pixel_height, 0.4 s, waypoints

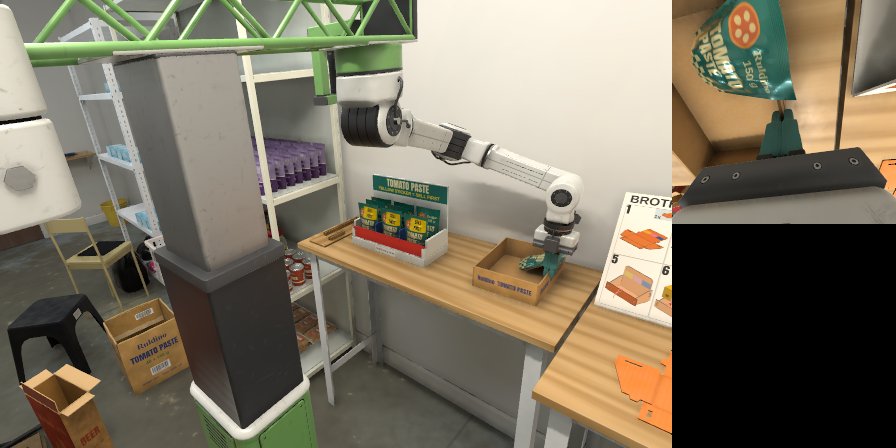R 536 569 917, -2 100 2, 73 3 -69, 4. Base. Camera 631, -3 38 92, 100 9 0

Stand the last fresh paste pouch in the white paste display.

R541268063501500501501 B500500500
